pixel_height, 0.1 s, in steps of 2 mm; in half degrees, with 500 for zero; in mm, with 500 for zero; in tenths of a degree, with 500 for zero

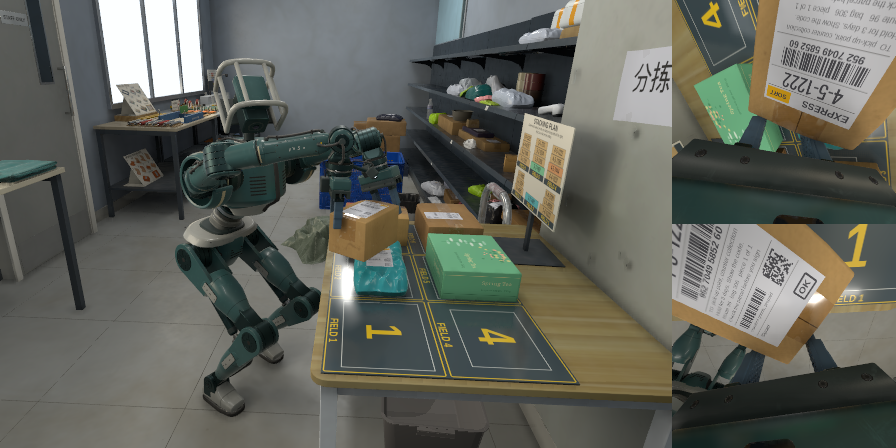R 8 372 1070, -5 100 -1, 14 0 -99, 54. L 161 379 1171, 32 93 -18, -76 37 54, 43. Base. Camera 1307, 1 34 94, 100 -3 0

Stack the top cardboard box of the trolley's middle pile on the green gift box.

R336218468500498499495 L386211465500499500501 B553474571
